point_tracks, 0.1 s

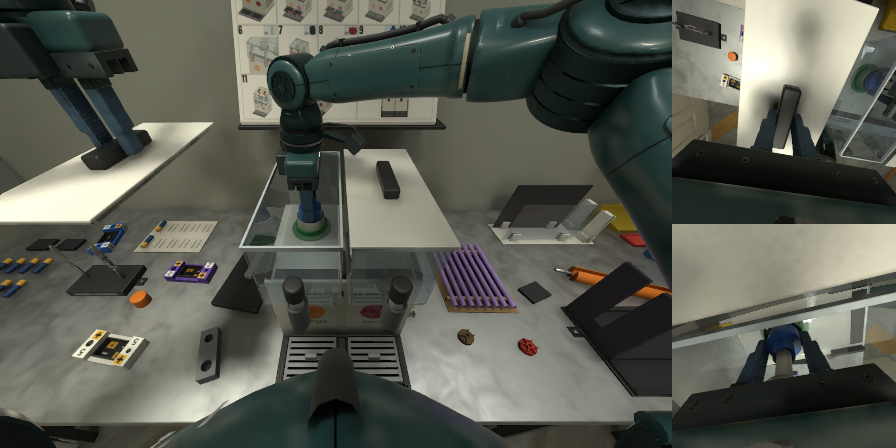R -51 -34 439, 1 75 66, 0 66 -75, 45. L -277 -102 284, 1 75 66, 100 -1 0, 21. Base. Head 0 41. Camera 532, 0 -75 -66
0: (302.8, 145.8, 0.360)
1: (310.4, 196.2, 0.463)
2: (307.6, 216.2, 0.415)
10: (30.8, 12.6, 0.205)
11: (133.1, 142.2, 0.284)
12: (100.6, 142.5, 0.284)
base: (0.000, 0.000, 0.000)
head: (-0.002, 0.721)

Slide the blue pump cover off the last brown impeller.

0: (302.8, 145.8, 0.359)
1: (310.2, 197.6, 0.459)
2: (307.9, 214.4, 0.418)
10: (30.1, 11.6, 0.204)
11: (124.4, 141.8, 0.284)
12: (108.7, 141.9, 0.284)
head: (0.000, 0.720)
